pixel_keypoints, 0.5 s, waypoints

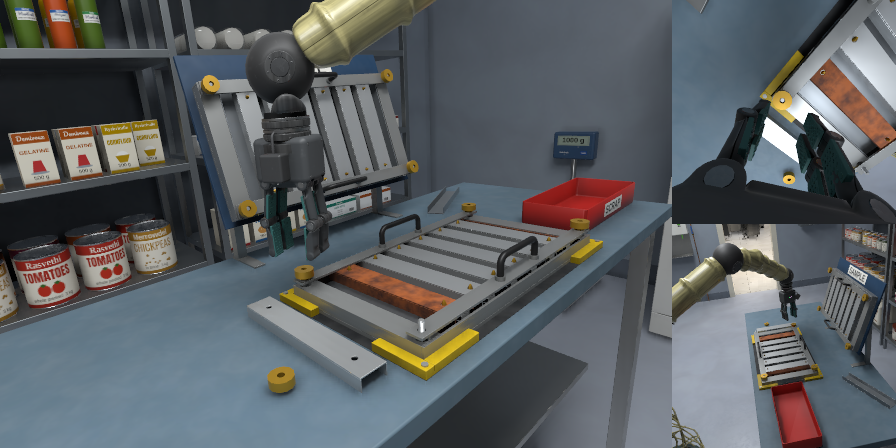R -53 24 597, 7 96 29, 91 5 -42, 46. Base. Camera 295, -8 -95 -29

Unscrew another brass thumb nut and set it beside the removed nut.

R455389536449506545480515521 B500500500
